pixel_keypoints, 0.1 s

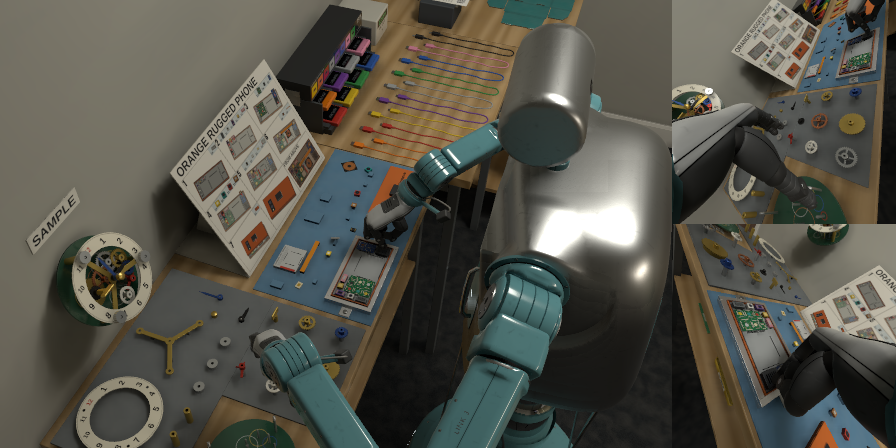R 102 47 1623, -1 68 73, -98 12 -13, 0, tips 21 43 81, 18 42 122, 6 43 74. L -100 261 1264, 1 68 73, 50 63 -59, 96, tips 15 12 123, 21 -106 124, 4 -106 125. Base. Camera 1253, -1 -68 -73

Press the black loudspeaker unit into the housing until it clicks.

R549474501551530501542531501t501502500i499508503m500500500 L437663500 B500500500
